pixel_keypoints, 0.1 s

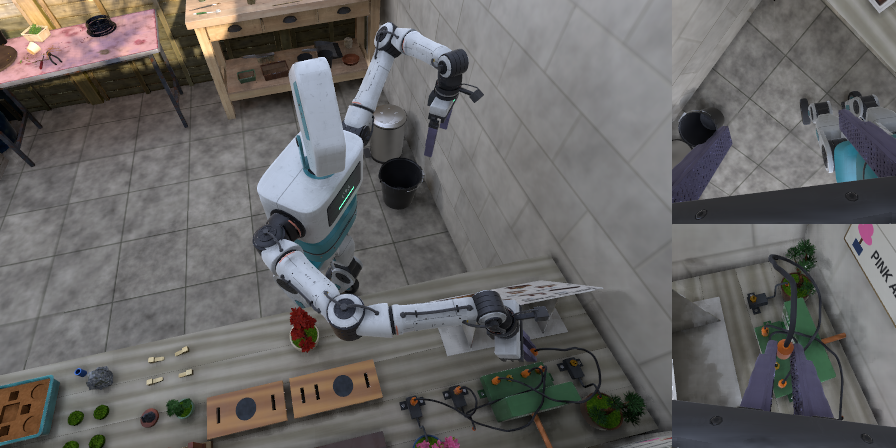R 484 320 918, 63 55 55, -24 81 -53, 17. L 320 -272 1170, 6 56 83, -48 74 -47, 128. Base. Camera 1273, -6 -56 -83

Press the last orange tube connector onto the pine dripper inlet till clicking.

R674663498691685493692696503 B500500500
